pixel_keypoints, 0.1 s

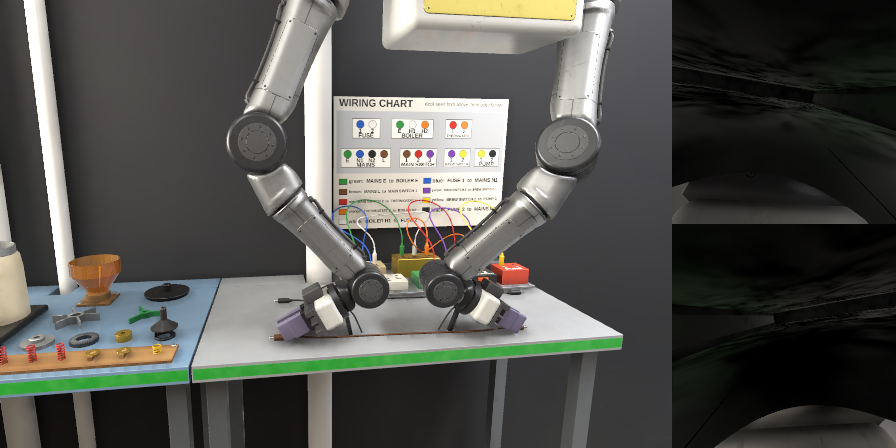R 353 191 852, 88 45 18, -11 -18 98, 17. L -93 197 808, -88 47 0, 10 19 -98, 11. Base. Camera 368, 0 -98 -19

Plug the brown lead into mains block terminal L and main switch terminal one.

R626604500678643510672637491 L506609500450657507450651494 B500500500
